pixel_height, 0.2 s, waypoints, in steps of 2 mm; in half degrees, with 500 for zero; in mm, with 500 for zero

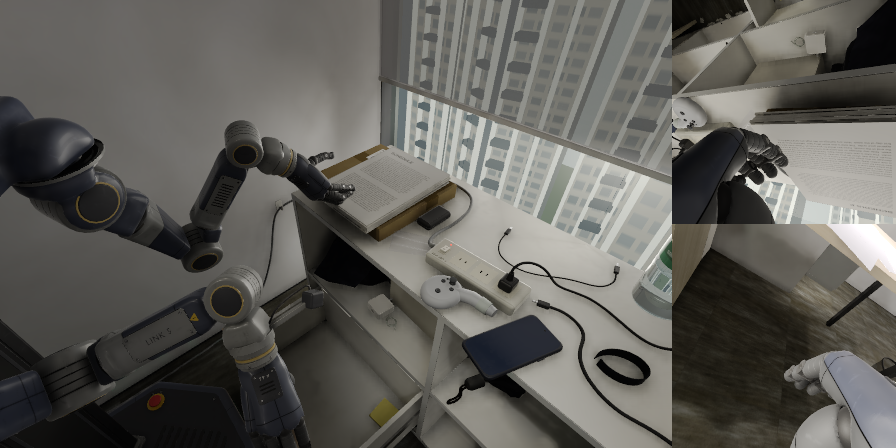R -108 606 228, 1 100 3, 38 2 -93, 96, tips 15 -12 123, 21 106 124, 4 106 125, -13 107 122, -28 104 102. L -31 465 708, 66 20 72, -31 -81 50, 68, tips 15 -6 125, 21 -91 126, 4 -88 125, -12 -88 121, -28 -90 109. Camera 1287, -5 66 75, 100 7 0

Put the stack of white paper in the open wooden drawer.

R292422340500500500500 L327186398524510518495t500498500i500503500m500504500r500503500l500502501
